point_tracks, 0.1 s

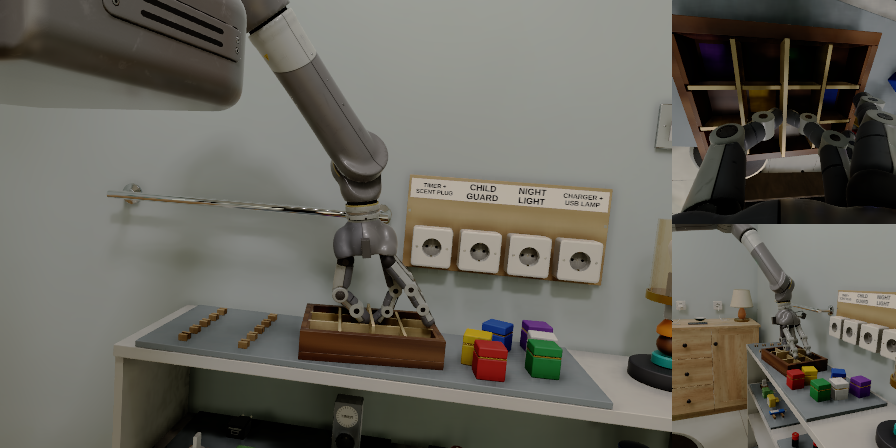R 63 163 955, 9 98 18, 100 -8 -4, 0, tips 0 -12 175, 30 98 175, 0 9 177, -30 99 175. Camera 323, 7 -99 -9
0: (364.6, 248.7, 0.933)
1: (364.1, 313.7, 0.955)
2: (375.2, 312.9, 0.954)
3: (0.000, -0.012, 0.175)
4: (0.030, 0.098, 0.175)
5: (0.000, 0.009, 0.177)
6: (-0.030, 0.099, 0.175)

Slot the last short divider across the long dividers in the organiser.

0: (364.4, 251.5, 0.934)
1: (363.7, 316.3, 0.956)
2: (375.1, 315.5, 0.955)
3: (0.000, 0.010, 0.163)
5: (0.000, -0.026, 0.156)
6: (-0.030, 0.098, 0.175)
